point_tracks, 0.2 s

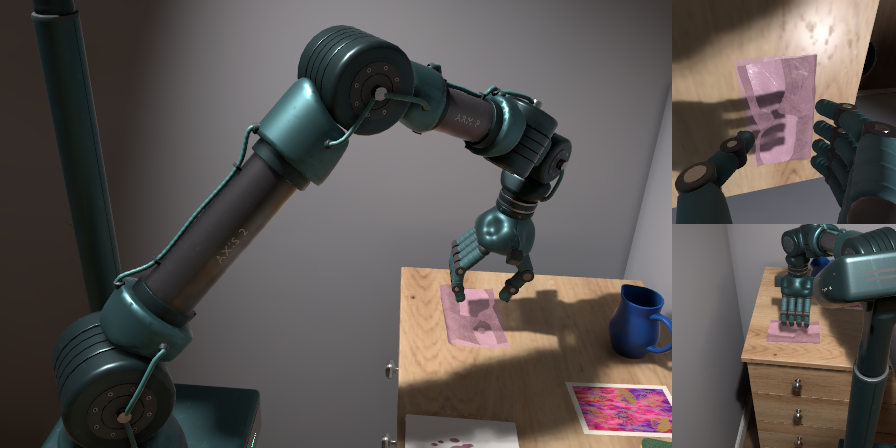R 243 103 1123, -22 85 48, -97 -23 -3, 60, tips 0 -40 144, 35 38 147, 12 38 147, -12 38 146, -35 38 146. Camera 1532, 1 -88 -47
0: (506.9, 223.7, 1.065)
1: (505.3, 290.8, 1.124)
2: (458.6, 279.6, 1.122)
3: (0.000, -0.040, 0.144)
4: (0.035, 0.038, 0.147)
5: (0.012, 0.038, 0.147)
6: (-0.012, 0.038, 0.146)
7: (-0.035, 0.038, 0.146)

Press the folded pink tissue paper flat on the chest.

0: (491.1, 232.9, 1.050)
1: (501.0, 299.6, 1.106)
2: (452.0, 294.7, 1.106)
